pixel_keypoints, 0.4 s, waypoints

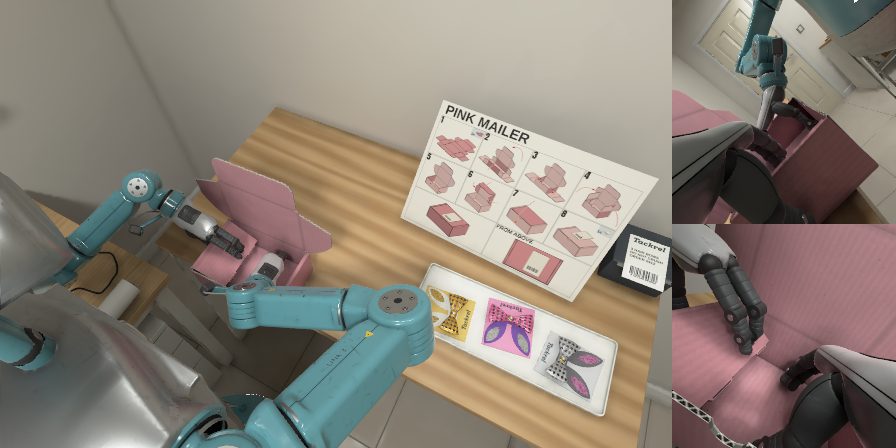R -163 127 952, -20 38 90, 44 -79 43, 73, tips 16 2 124, 21 90 126, 5 90 125. L -260 57 965, 40 57 72, -80 -16 57, 72, tips 15 -6 125, 21 -96 126, 5 -89 125. Base. Camera 873, -6 -55 -83

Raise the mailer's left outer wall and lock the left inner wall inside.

R432564512420610513439563509t499503500i500500500m499499501 L364492504377526506403541523t500494500i500506500m499502500 B500500500
